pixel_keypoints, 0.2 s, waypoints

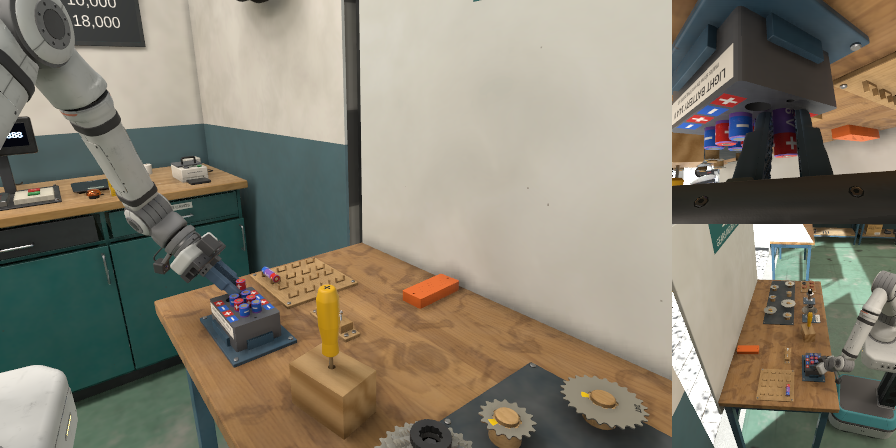R -198 128 828, 74 67 8, 19 -32 93, 17. Camera 446, -3 -95 -31

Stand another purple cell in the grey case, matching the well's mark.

R354533500396602495405586503
